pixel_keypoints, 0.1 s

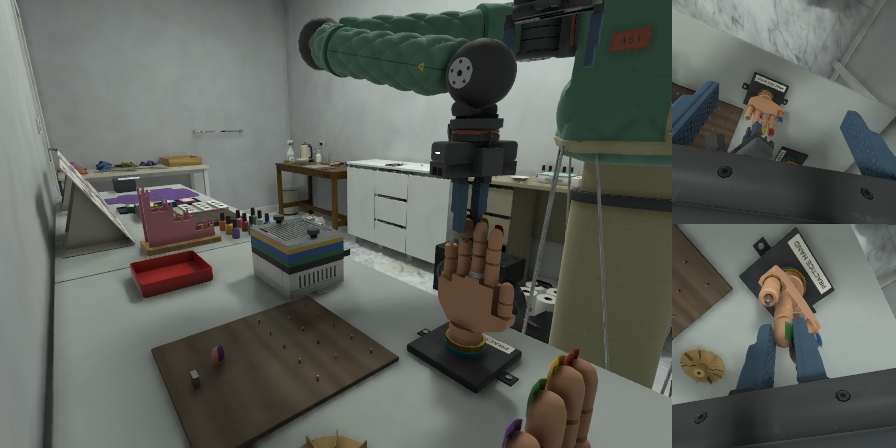R 198 -1 534, 2 96 27, 97 -8 22, 17. L 354 -270 598, 2 96 27, 75 16 -64, 110. Base. Camera 1167, -2 -96 -27

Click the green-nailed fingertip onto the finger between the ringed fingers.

R635389509622509513634508506 L717143500753252500667267500 B500500500
